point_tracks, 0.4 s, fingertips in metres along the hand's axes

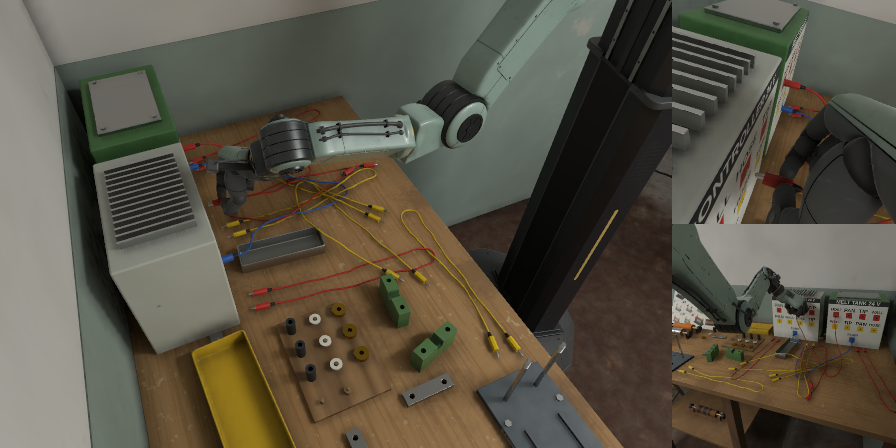R -214 -40 933, -36 71 61, -33 -70 63, 0, tips 22 43 128, 25 67 131, 8 54 76, -13 52 67. Base. Camera 827, -1 -67 -74
0: (238.2, 152.2, 0.860)
1: (224.1, 205.9, 0.926)
2: (222.2, 198.8, 0.939)
3 thumb: (0.022, 0.043, 0.128)
4 index: (0.025, 0.067, 0.131)
5 middle: (0.008, 0.054, 0.076)
6 ring: (-0.013, 0.052, 0.067)
base: (0.000, 0.000, 0.000)

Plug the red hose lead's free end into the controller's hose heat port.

0: (234.7, 152.0, 0.860)
1: (222.1, 206.3, 0.926)
2: (220.0, 199.1, 0.939)
3 thumb: (0.023, 0.052, 0.124)
4 index: (0.027, 0.059, 0.126)
5 middle: (0.008, 0.053, 0.075)
